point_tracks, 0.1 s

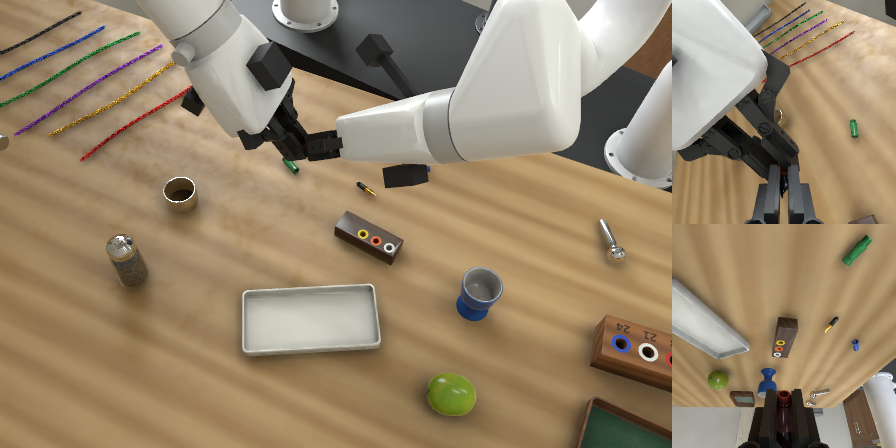R -54 -102 768, 50 63 60, 36 -78 51, 11. L -10 -92 752, -79 4 62, 60 -18 78, 6. Camera 759, 3 -54 -84
0: (228.5, 58.8, 0.697)
1: (284.0, 146.6, 0.760)
2: (294.3, 128.3, 0.776)
10: (415.5, 130.7, 0.678)
11: (333.2, 143.4, 0.762)
12: (319.8, 145.2, 0.742)

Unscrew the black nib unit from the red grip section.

0: (228.3, 58.5, 0.697)
1: (285.5, 143.4, 0.763)
2: (292.4, 131.1, 0.773)
10: (415.5, 130.7, 0.678)
11: (330.6, 139.5, 0.759)
12: (322.4, 149.0, 0.746)
